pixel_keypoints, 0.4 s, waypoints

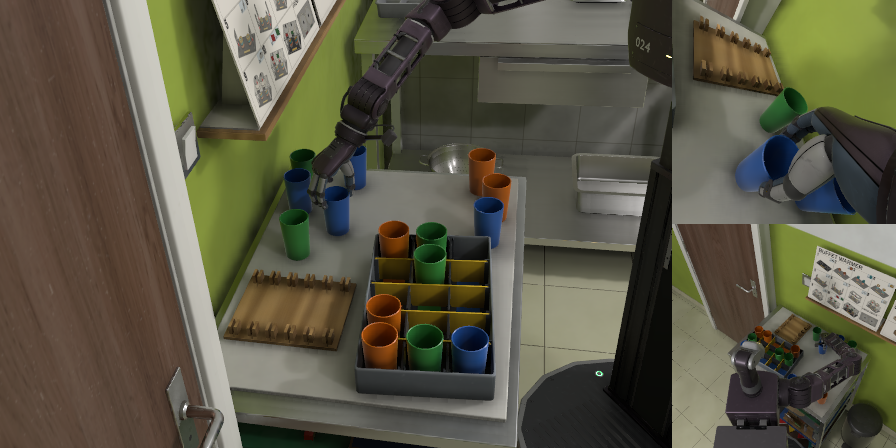R -2 -51 1527, 7 81 58, -84 36 -40, 48, tips 13 7 105, 20 67 105, 6 68 105, -8 34 54, -18 33 48. Base. Camera 934, -7 -81 -58

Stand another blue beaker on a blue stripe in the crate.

R494348478509425477486438481t501515498i500492499m500491498r500500497l500500497 B500500500
